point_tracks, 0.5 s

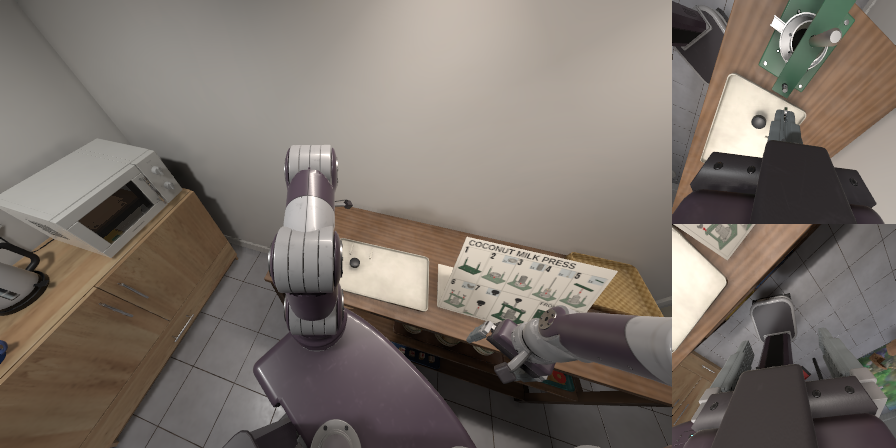R 373 309 530, 0 62 79, 68 58 -45, 94. L -43 32 849, 0 61 79, -8 -79 61, 3. Base. Head 47 52. Camera 873, 0 -61 -79
0: (526.9, 344.0, 0.436)
1: (469.7, 334.3, 0.556)
2: (517.9, 374.8, 0.505)
10: (322.2, 210.7, 0.755)
11: (323.5, 229.1, 0.856)
12: (323.8, 234.0, 0.842)
base: (0.000, 0.000, 0.000)
head: (0.821, 0.909)

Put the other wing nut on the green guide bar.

0: (526.8, 344.0, 0.436)
1: (469.6, 334.3, 0.556)
2: (517.8, 374.8, 0.505)
10: (313.3, 209.1, 0.739)
11: (314.2, 228.8, 0.838)
12: (317.2, 232.3, 0.828)
